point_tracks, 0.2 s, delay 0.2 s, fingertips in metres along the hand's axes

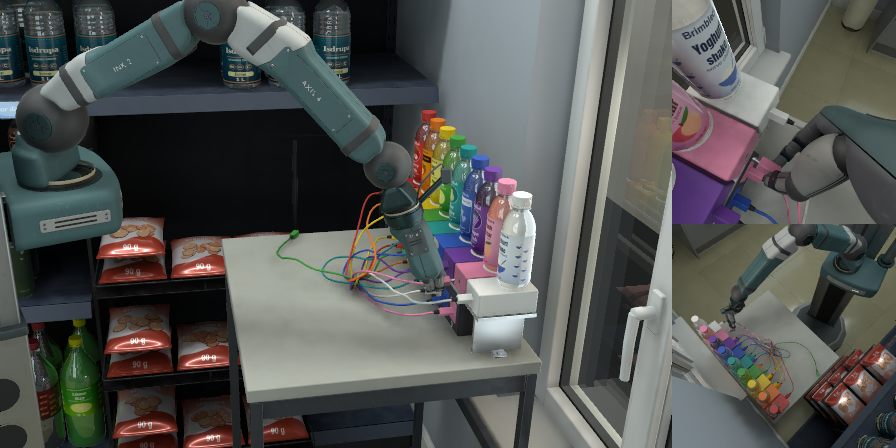R 174 98 1412, 29 50 82, 16 82 -55, 2, tips 16 34 124, 16 57 125, 7 45 63. Base. Camera 752, 1 -92 -39
0: (422.0, 246.8, 1.314)
1: (434.7, 274.3, 1.418)
2: (437.6, 285.1, 1.406)
3 thumb: (0.016, 0.034, 0.124)
4 index: (0.016, 0.057, 0.125)
5 middle: (0.007, 0.045, 0.063)
base: (0.000, 0.000, 0.000)

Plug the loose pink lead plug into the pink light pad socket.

0: (435.2, 245.5, 1.312)
1: (439.3, 275.3, 1.417)
2: (442.5, 285.1, 1.406)
3 thumb: (0.015, 0.043, 0.121)
4 index: (0.017, 0.048, 0.122)
